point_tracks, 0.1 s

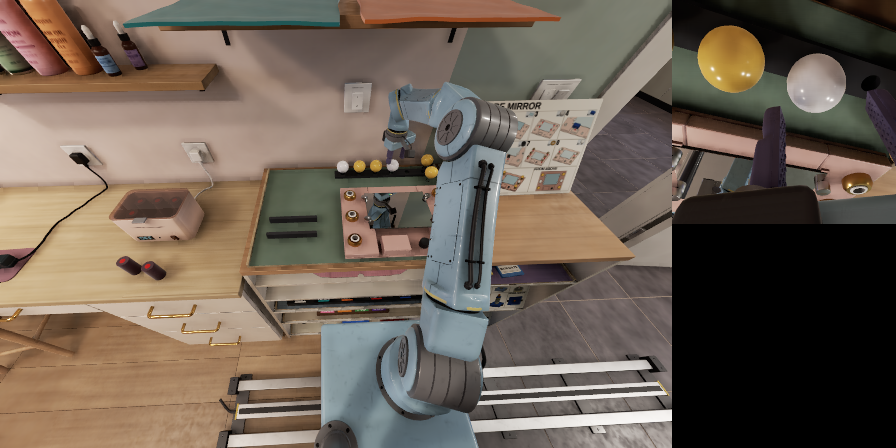R 192 -227 802, -1 62 79, 85 -41 34, 53. Base. Camera 576, 0 -62 -78
0: (396.7, 126.8, 0.707)
1: (381.0, 162.3, 0.790)
2: (396.8, 155.8, 0.814)
base: (0.000, 0.000, 0.000)

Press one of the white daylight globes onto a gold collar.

0: (394.1, 133.9, 0.731)
1: (379.2, 167.7, 0.813)
2: (394.6, 161.2, 0.837)
